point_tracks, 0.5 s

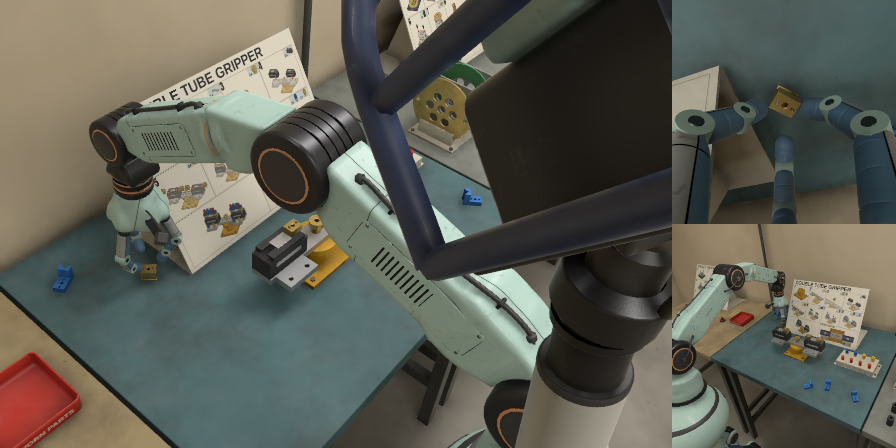R -321 53 1124, -8 72 68, -99 1 -12, 34, tips 0 -25 147, 22 12 147, -21 13 147. Base. Camera 889, 8 -72 -69
0: (135.9, 201.4, 1.042)
1: (161.4, 254.1, 1.127)
2: (128.7, 254.6, 1.121)
3: (0.000, -0.025, 0.147)
4: (0.022, 0.012, 0.147)
5: (-0.021, 0.013, 0.147)
base: (0.000, 0.000, 0.000)

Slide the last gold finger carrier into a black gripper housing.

0: (138.7, 214.9, 1.059)
1: (163.6, 265.7, 1.145)
2: (131.4, 266.7, 1.138)
4: (0.021, 0.012, 0.146)
